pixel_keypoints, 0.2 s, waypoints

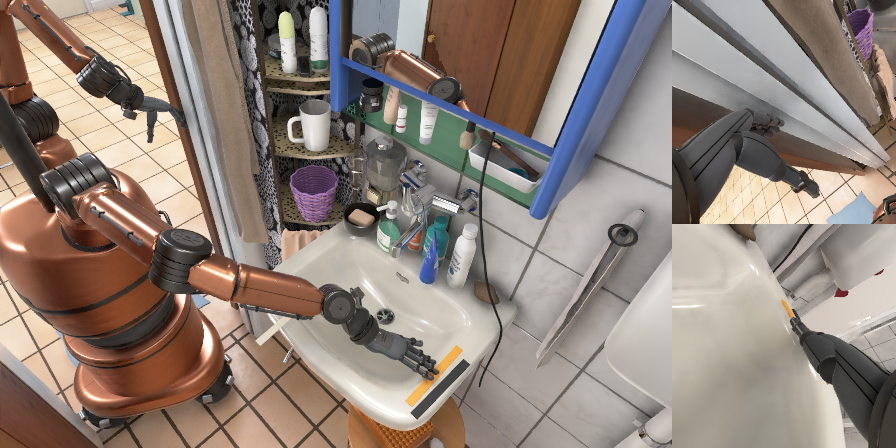R 130 300 949, 17 74 65, 92 12 -37, 24, tips 46 87 63, 22 119 83, 3 129 85, -15 122 81. L -454 -246 1168, 0 71 71, -72 50 -49, 81, tips 13 10 103, 18 -89 104, 3 -89 105, -11 -90 102. Camera 1680, 0 -71 -71

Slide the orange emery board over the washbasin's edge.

R552657505550703503566708506t500500500i501502497m500499501r500501499 L318301500
